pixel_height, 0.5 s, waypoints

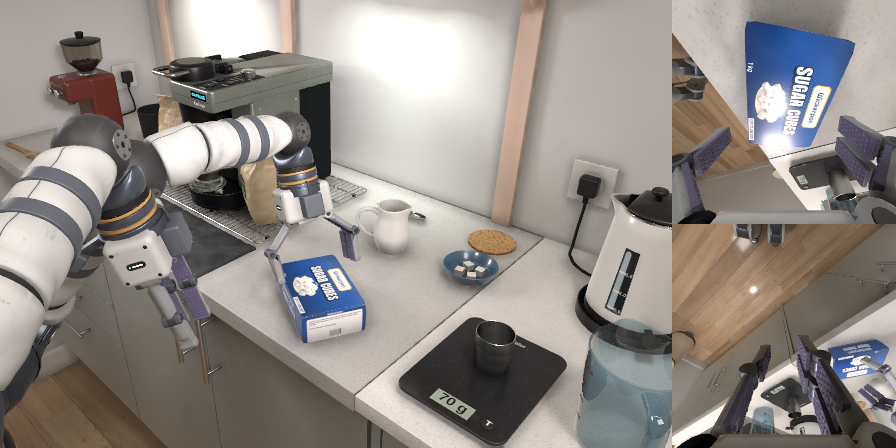R -177 415 525, 23 97 12, -15 -8 99, 34. L -33 519 791, 19 95 -24, 88 -5 47, 120. Camera 609, 0 48 88, 100 0 0

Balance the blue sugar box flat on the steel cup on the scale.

R229312169515487470467 L301251103484467483461
